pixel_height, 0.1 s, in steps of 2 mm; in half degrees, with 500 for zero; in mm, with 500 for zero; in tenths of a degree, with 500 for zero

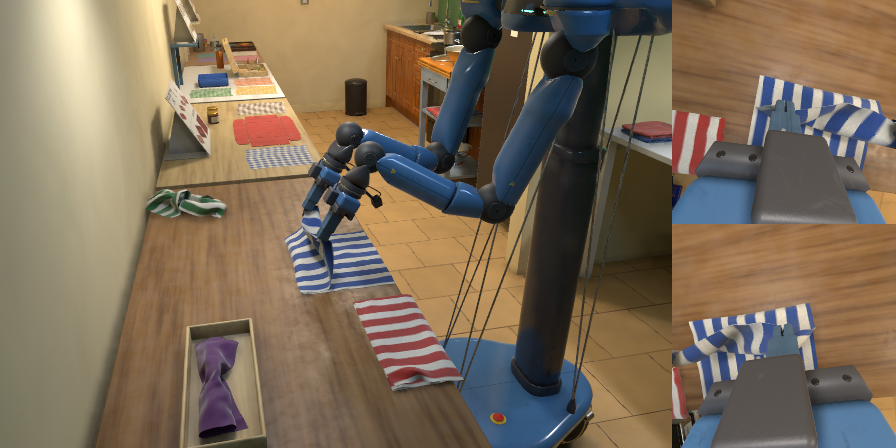R -88 609 1437, -52 84 -12, -23 0 97, 2. L -43 609 1249, -52 85 -13, -24 0 97, 2. Base. Camera 1540, -1 42 91, 100 2 0

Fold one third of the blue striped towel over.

R307205464500500500498 L322235464500500499500 B501500500
